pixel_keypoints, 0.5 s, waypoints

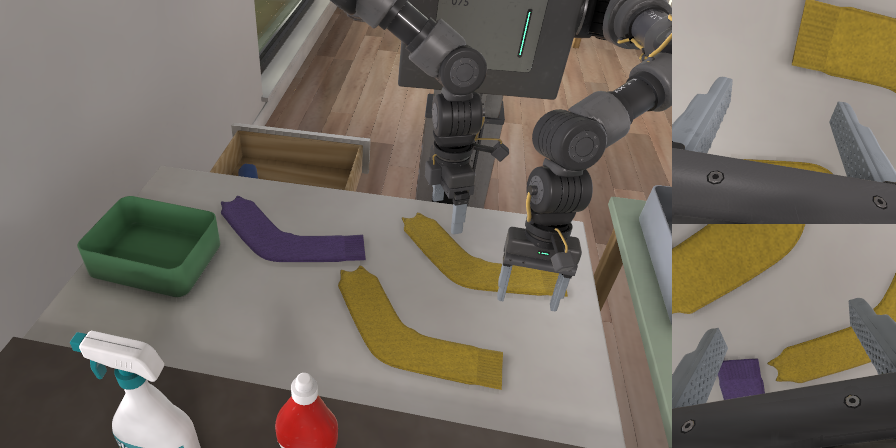R 215 -26 1076, 5 77 64, 19 62 -76, 95. L 329 126 953, -5 86 51, -97 -17 20, 76. Base. Camera 1663, 0 -76 -65

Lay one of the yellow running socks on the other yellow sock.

R588413520601471504570511526 L695562501653640501707656502 B500500500
